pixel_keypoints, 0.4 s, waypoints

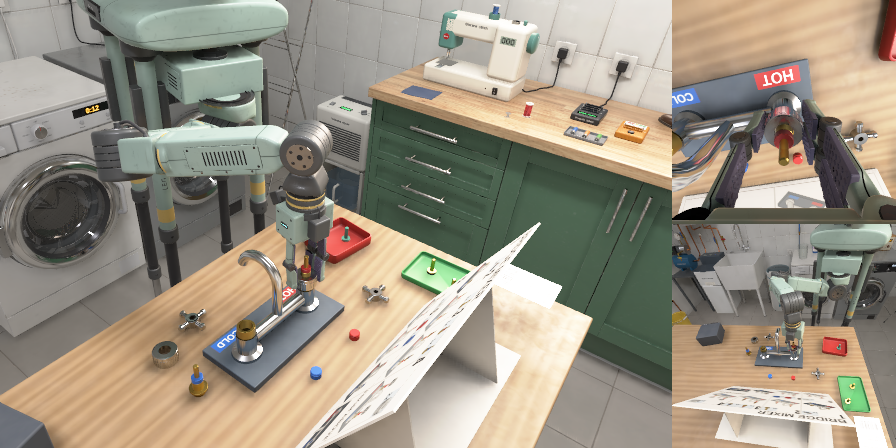R -58 87 923, -5 83 56, 75 -34 57, 38. Base. Camera 681, 6 -82 -56

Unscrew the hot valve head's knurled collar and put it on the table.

R467488499457582499475562499 B500500500
